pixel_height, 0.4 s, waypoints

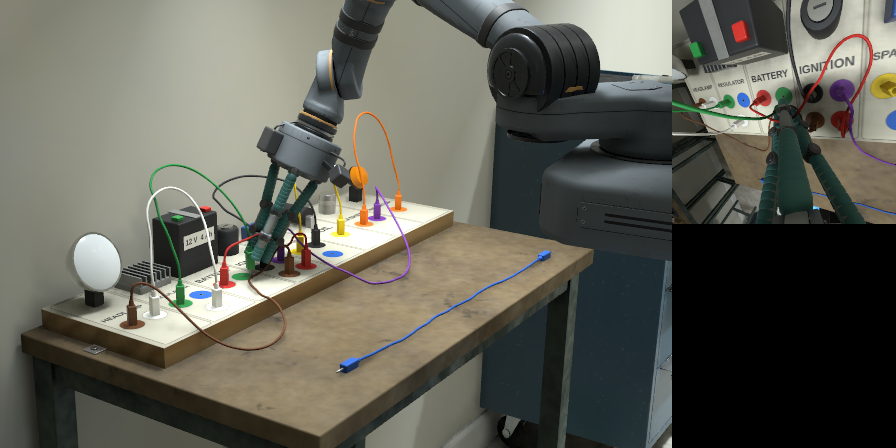R -112 514 1535, -41 89 -20, 2 23 97, 14. Base. Camera 585, 0 29 96, 100 -1 0

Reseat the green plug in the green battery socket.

R256250071499500499486 B500500500
